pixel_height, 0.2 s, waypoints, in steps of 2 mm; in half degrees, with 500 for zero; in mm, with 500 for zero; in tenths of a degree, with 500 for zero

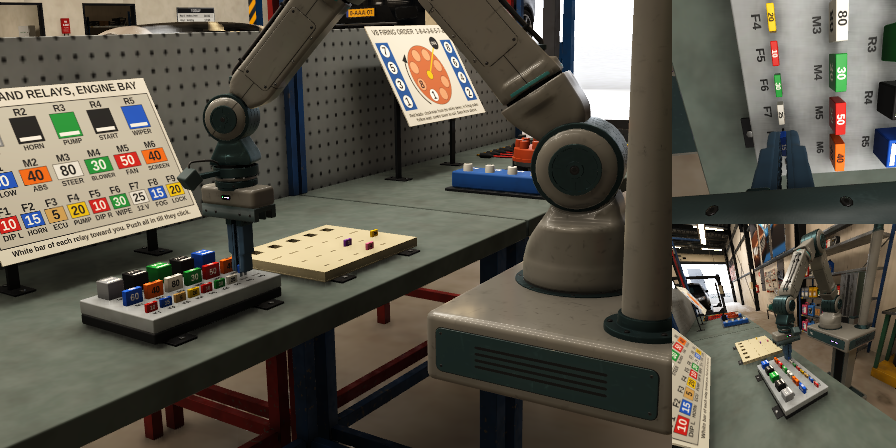R -156 332 1235, 1 100 0, -79 1 62, 4. Base. Camera 1247, -1 22 98, 100 4 0

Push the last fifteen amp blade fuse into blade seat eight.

R242265455500500500498 B500500500
